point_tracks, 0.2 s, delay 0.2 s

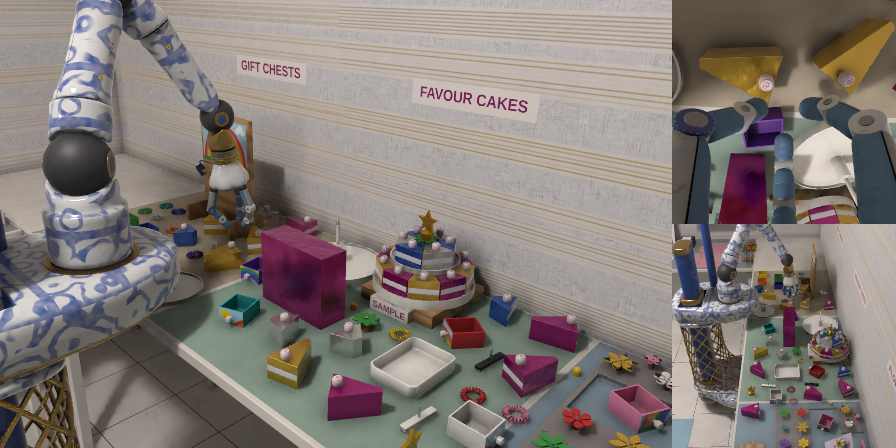R -233 -10 1387, 10 89 44, 90 -27 34, 32, tips 0 -24 146, 21 12 147, -21 12 147. Base. Camera 1391, 2 -93 -36
0: (226.9, 171.5, 1.334)
1: (225.4, 221.9, 1.378)
2: (246.5, 216.1, 1.396)
3: (0.000, -0.024, 0.146)
4: (0.021, 0.012, 0.147)
5: (-0.021, 0.012, 0.147)
base: (0.000, 0.000, 0.000)

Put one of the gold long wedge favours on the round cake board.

0: (220.2, 173.6, 1.336)
1: (218.9, 224.0, 1.380)
2: (240.0, 217.9, 1.399)
3: (0.000, -0.024, 0.147)
4: (0.020, 0.012, 0.147)
